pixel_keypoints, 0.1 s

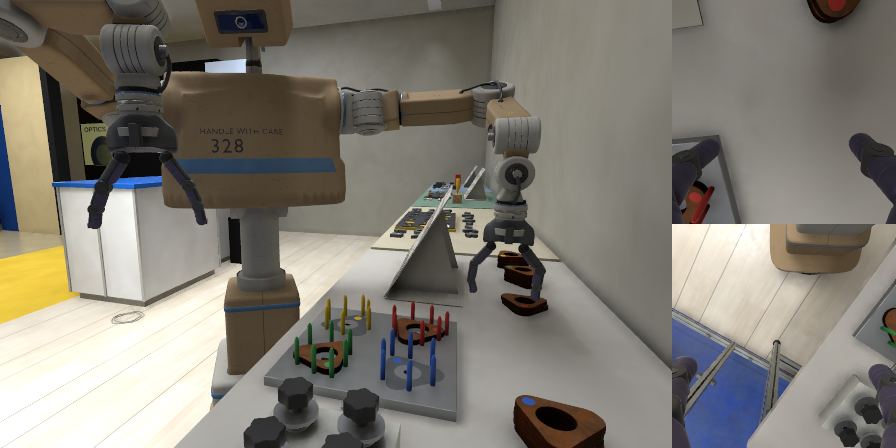R -279 -9 570, 0 99 17, 98 -4 21, 126, tips 0 -74 146, 0 74 147. L 341 134 775, -1 99 17, 93 7 -36, 99, tips 0 58 146, 0 -57 147. Base. Camera 352, 0 -99 -17

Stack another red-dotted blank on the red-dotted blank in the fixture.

R307367500261492499365487499i500500500 L680513553708603538645587564t500500500i500500500 B500500500
